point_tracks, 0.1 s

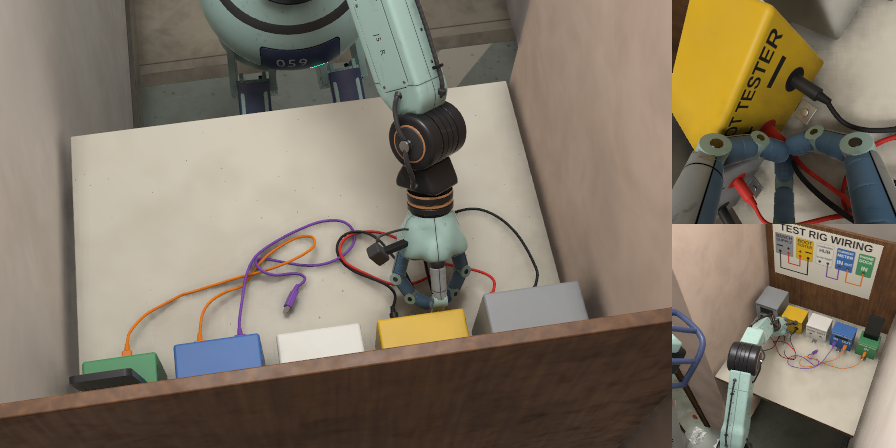R 133 114 1380, 7 90 43, -9 -43 90, 0, tips 0 -4 129, 9 5 134, -9 5 133. Base. Camera 1328, -1 -45 -90
0: (430.3, 227.8, 1.328)
1: (434.7, 310.8, 1.371)
2: (432.0, 303.3, 1.389)
3: (0.000, -0.004, 0.129)
4: (0.009, 0.005, 0.134)
5: (-0.009, 0.005, 0.133)
base: (0.000, 0.000, 0.000)

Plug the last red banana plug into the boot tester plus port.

0: (430.7, 233.0, 1.327)
1: (435.9, 318.1, 1.365)
2: (431.9, 306.8, 1.392)
3: (0.000, 0.005, 0.122)
4: (-0.015, -0.009, 0.111)
5: (0.015, -0.008, 0.111)
